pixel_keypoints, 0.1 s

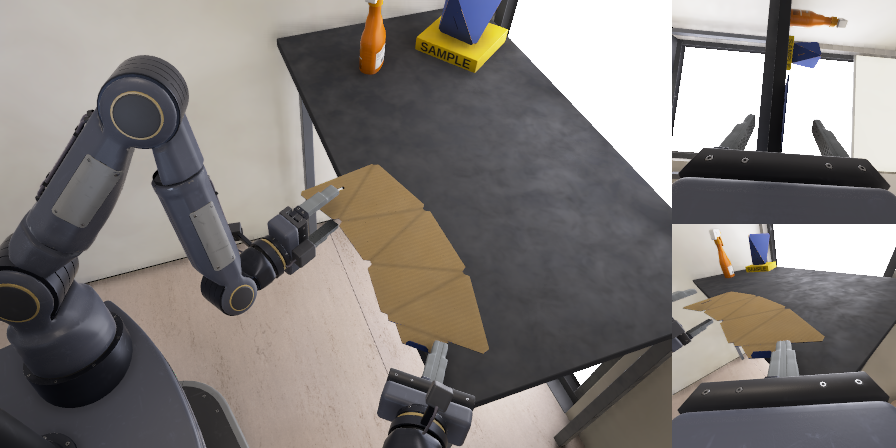R 145 181 742, 33 -52 79, 94 27 -21, 0. L -10 -23 918, 70 -56 45, 1 -62 -79, 82. Base. Camera 1483, 0 -62 -78

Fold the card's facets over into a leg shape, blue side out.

R583794505593689506607696506 L449531508499454522499491494 B500500500
